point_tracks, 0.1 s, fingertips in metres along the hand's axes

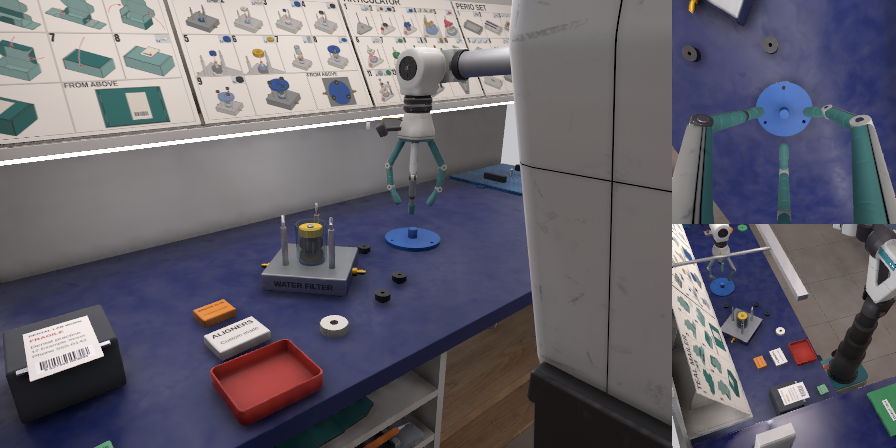R 175 -47 1030, 1 94 35, 22 -34 91, 68, tips 0 -41 200, 35 20 199, -35 20 199. Base. Camera 408, -2 -94 -35
0: (414.5, 149.5, 0.988)
1: (410.7, 208.3, 0.990)
2: (413.2, 196.5, 1.070)
3 thumb: (0.000, -0.041, 0.200)
4 index: (0.035, 0.020, 0.199)
5 middle: (-0.035, 0.020, 0.199)
base: (0.000, 0.000, 0.000)

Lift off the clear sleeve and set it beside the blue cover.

0: (404.6, 122.0, 0.947)
1: (400.7, 183.5, 0.947)
2: (403.8, 172.9, 1.030)
3 thumb: (0.000, -0.043, 0.200)
4 index: (0.036, 0.021, 0.199)
5 middle: (-0.037, 0.021, 0.199)
